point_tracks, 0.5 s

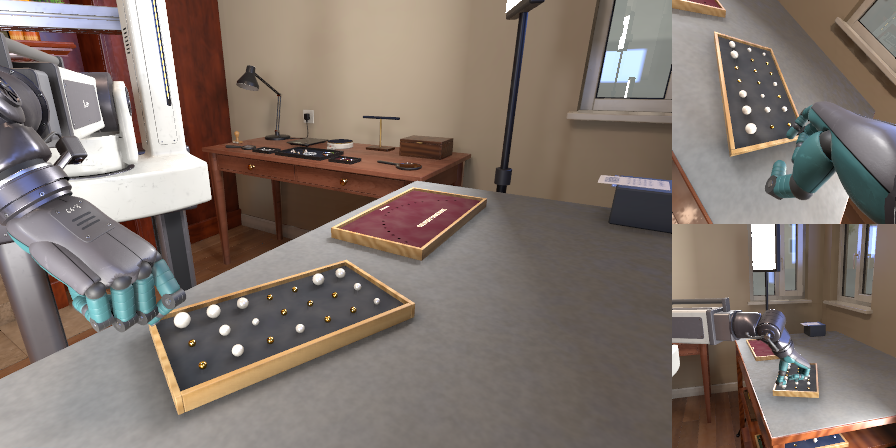R -207 99 406, -6 90 43, 97 15 -17, 17, tips 16 22 105, 17 74 105, 6 36 87, -8 32 78, -19 32 71. Camera 282, -2 -94 -34
0: (107.4, 213.3, 0.354)
1: (112.9, 318.2, 0.410)
2: (145.8, 325.4, 0.403)
3: (0.016, 0.022, 0.105)
4: (0.017, 0.074, 0.105)
5: (0.006, 0.036, 0.087)
6: (-0.008, 0.032, 0.078)
7: (-0.019, 0.032, 0.071)

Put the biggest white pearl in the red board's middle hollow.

0: (166.0, 205.3, 0.403)
1: (161.3, 299.7, 0.458)
2: (193.9, 303.4, 0.457)
6: (-0.009, 0.031, 0.077)
7: (-0.018, 0.032, 0.071)
